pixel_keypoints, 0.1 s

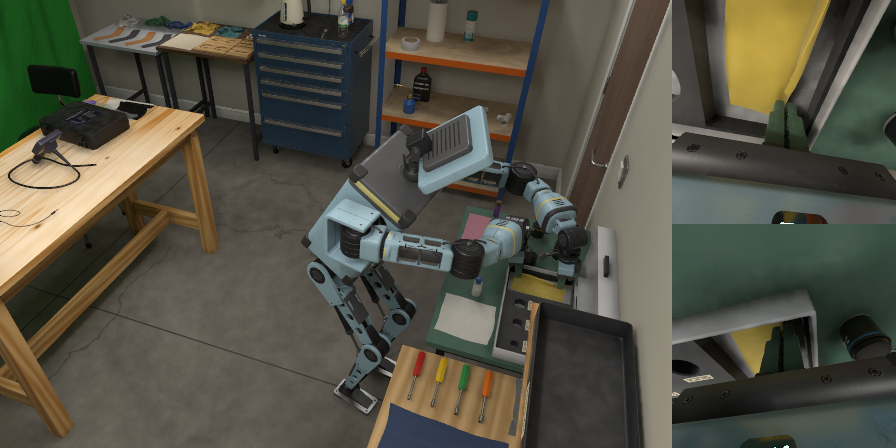R 650 175 1905, 24 80 55, 34 -60 72, 2. L 780 211 1862, 7 79 61, 36 -59 73, 2. Base. Camera 2192, 0 -77 -63

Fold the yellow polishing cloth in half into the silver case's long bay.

R679533500680577496681566503 L729550500722583503722594496
